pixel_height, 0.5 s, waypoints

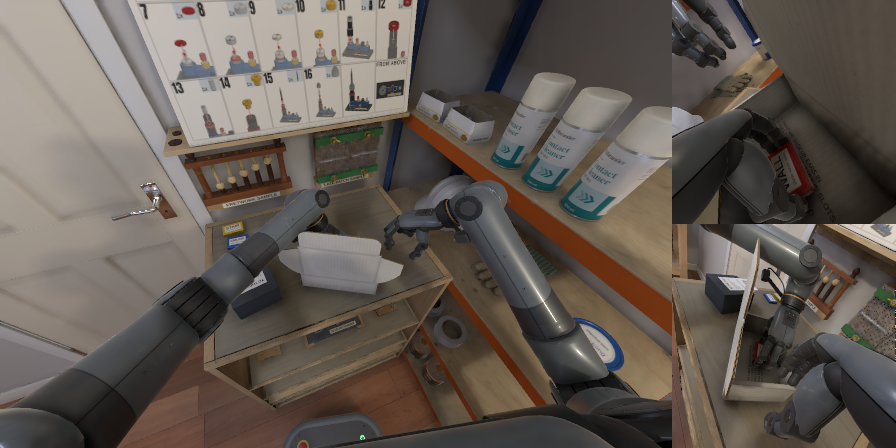R 170 496 376, -13 98 -13, -83 -3 56, 44, tips 17 16 123, 26 77 124, 6 77 124, -13 40 67. L 1 623 416, -2 99 -13, -98 1 21, 65, tips 17 -8 123, 27 -89 124, 6 -89 124, -14 -43 56. Base. Head -7 47. Camera 653, 0 73 68, 100 0 0

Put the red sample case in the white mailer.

R401248156500500500501t500500500i500500500m500500500r500500500 L335259046500500500506t500503500i500497500m500497500r500501501
